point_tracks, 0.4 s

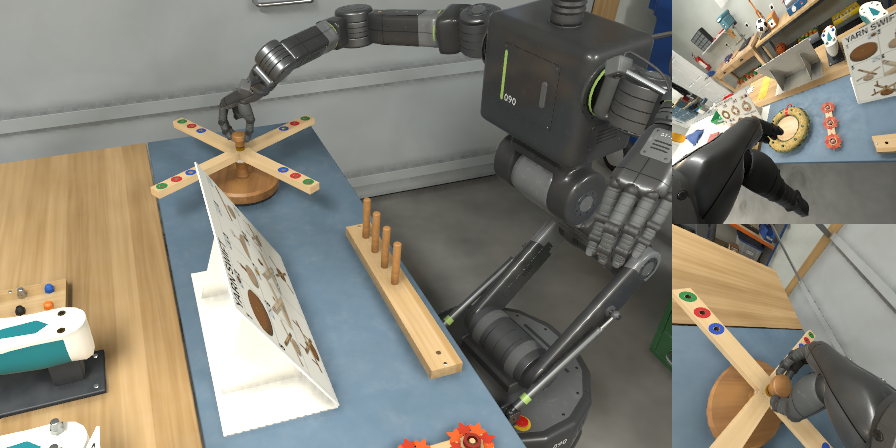R -235 -215 1519, -1 82 57, -90 -25 35, 28, tips 15 24 124, 24 67 125, 6 68 125, -10 41 57, -22 41 52. L 360 7 803, -1 82 58, 70 -41 59, 96, tips 15 12 123, 21 -106 124, 4 -106 125, -13 -107 122, -28 -104 102. Base. Camera 852, 0 -82 -58
0: (233.4, 86.6, 1.451)
1: (246.0, 135.6, 1.510)
2: (229.1, 131.6, 1.527)
3: (0.015, 0.024, 0.124)
4: (0.024, 0.067, 0.125)
5: (0.006, 0.068, 0.125)
6: (-0.010, 0.041, 0.057)
7: (-0.022, 0.041, 0.052)
10: (644.8, 144.8, 0.734)
11: (636.7, 210.5, 0.837)
12: (596.7, 248.0, 0.769)
13: (0.015, 0.012, 0.123)
14: (0.021, -0.106, 0.124)
15: (0.004, -0.106, 0.125)
16: (-0.013, -0.107, 0.122)
17: (-0.028, -0.104, 0.102)
base: (0.000, 0.000, 0.000)

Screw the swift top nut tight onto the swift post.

0: (233.0, 87.2, 1.450)
1: (239.1, 137.0, 1.506)
2: (236.4, 130.9, 1.532)
3: (0.018, 0.035, 0.122)
4: (0.023, 0.060, 0.123)
5: (0.006, 0.062, 0.123)
6: (-0.010, 0.042, 0.056)
7: (-0.022, 0.042, 0.051)
10: (644.8, 145.5, 0.734)
11: (636.5, 211.1, 0.837)
12: (596.6, 248.7, 0.769)
